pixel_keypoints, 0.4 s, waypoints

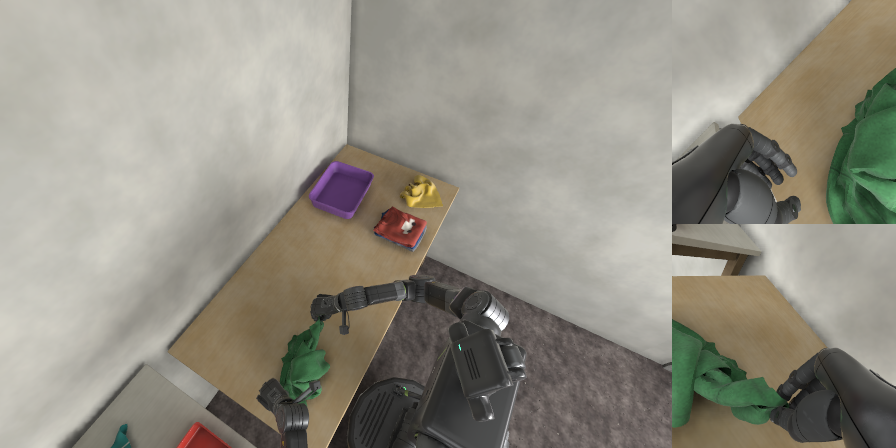R -57 348 1282, -8 59 81, -98 -19 4, 0, tips 16 43 124, 21 56 126, 3 44 124, -13 47 121, -28 49 109. L -189 556 1140, -5 55 83, 71 60 -36, 20, tips 14 -29 123, 24 -63 127, 3 -65 127, -12 -63 122, -29 -66 110. Base. Camera 1383, 0 -60 -80

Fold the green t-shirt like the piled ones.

Rt504532482i498479490m502493496r500500500l500500500 L438747510449763508435750507t500507500i498491499m501493499r500492499l501492500 B500500500
